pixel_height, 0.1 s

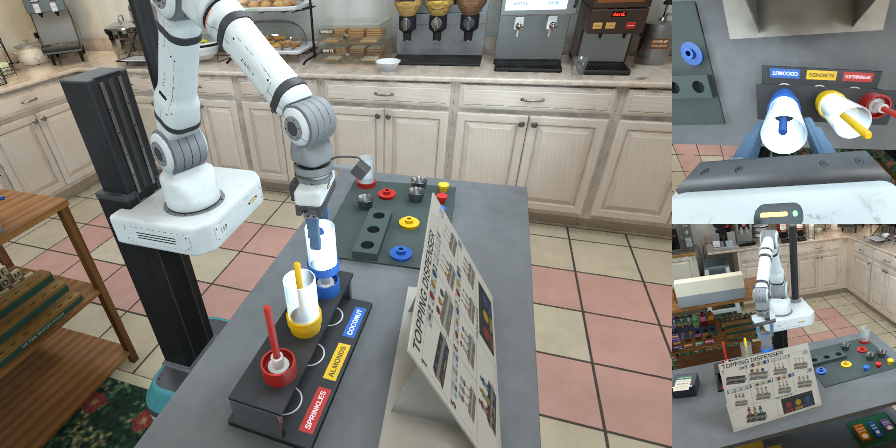R -57 453 675, 0 100 1, -22 1 -97, 57. Base. Camera 690, -3 54 84, 100 6 0

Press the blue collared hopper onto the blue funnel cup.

R319235230500500500491 B500500500
